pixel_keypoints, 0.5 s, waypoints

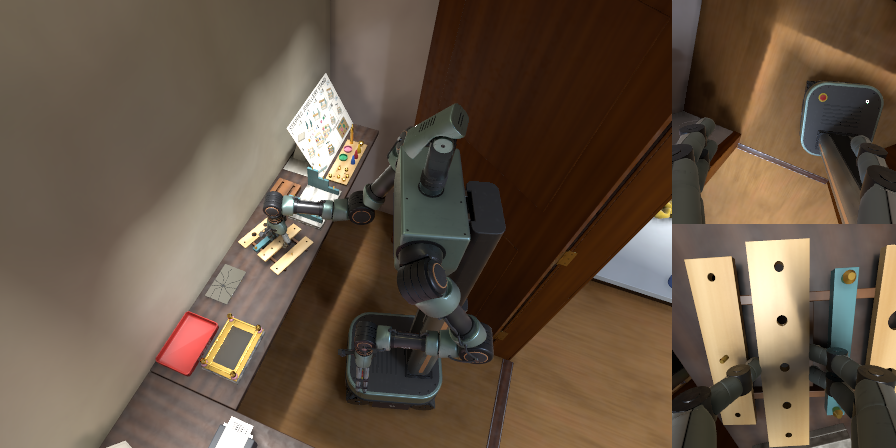R -226 70 1751, 0 60 80, -75 -53 40, 40, tips 0 -28 145, 12 29 147, -12 29 146. L 88 495 1503, -2 66 75, 5 -75 66, 126, tips 0 75 145, 12 -74 147, -12 -74 147. Base. Camera 1513, 1 -59 -81

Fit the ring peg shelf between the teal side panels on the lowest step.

R455479477460516475451507472t500521493i500481495m500482495 L527689500 B500500500
